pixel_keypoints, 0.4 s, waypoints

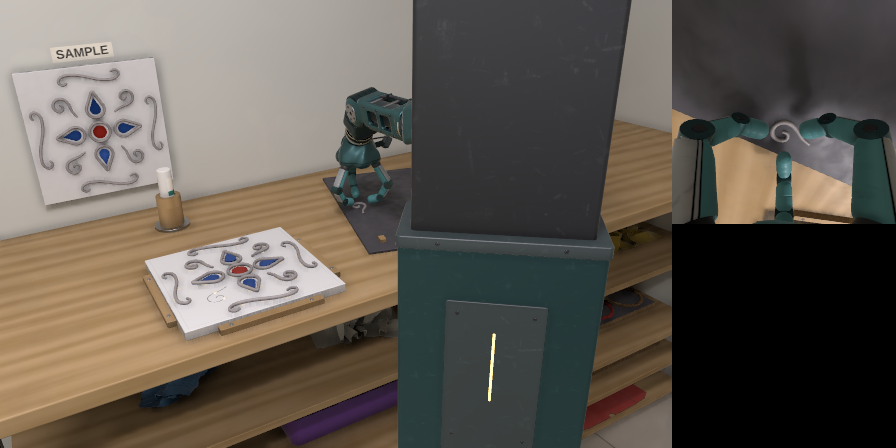R 52 -49 1374, 4 91 41, 22 39 -89, 39, tips 0 -28 136, 24 14 136, -24 14 136. Base. Camera 538, -4 -91 -41

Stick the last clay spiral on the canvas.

R521398504520467501526480506t500500500i499500500m500499500 B500500500
